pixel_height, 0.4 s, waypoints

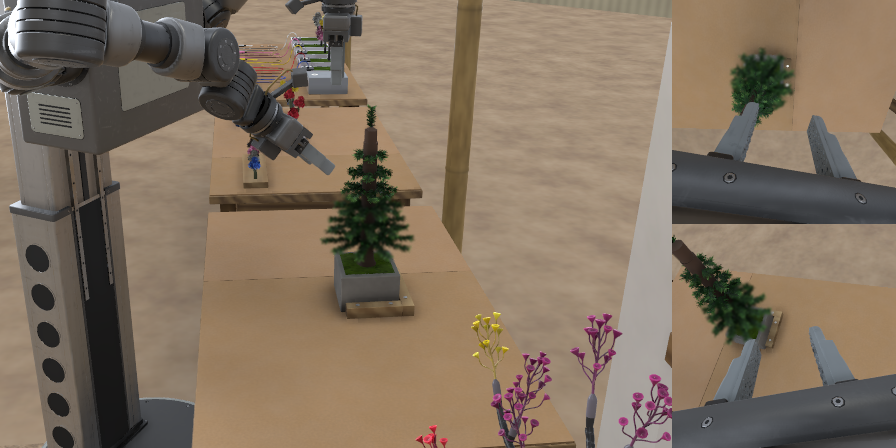R -24 431 1267, 63 67 39, 52 0 -85, 50. L 9 351 1550, 0 100 0, 8 0 100, 50. Base. Camera 808, 1 39 92, 100 -2 0

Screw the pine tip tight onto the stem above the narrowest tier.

R316160377500500500500 L318071456500500501500 B500500500
